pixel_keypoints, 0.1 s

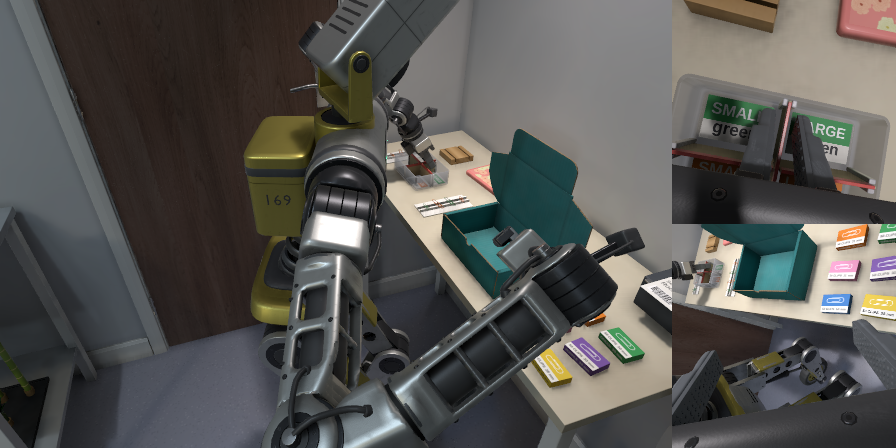R 271 67 640, 24 5 97, 65 73 -20, 110. L 287 -188 1423, 51 60 61, 30 54 -78, 16. Base. Camera 720, -4 -82 -58

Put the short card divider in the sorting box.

R712579500 L576365500595411500589404500
